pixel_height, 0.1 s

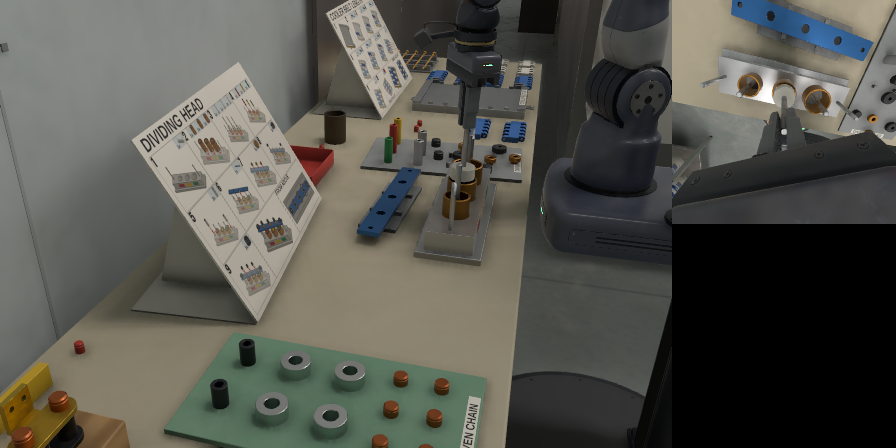R 222 359 1089, -1 100 0, -23 0 97, 9. Base. Camera 551, 0 46 89, 100 1 0

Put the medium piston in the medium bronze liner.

R466125181500500500491
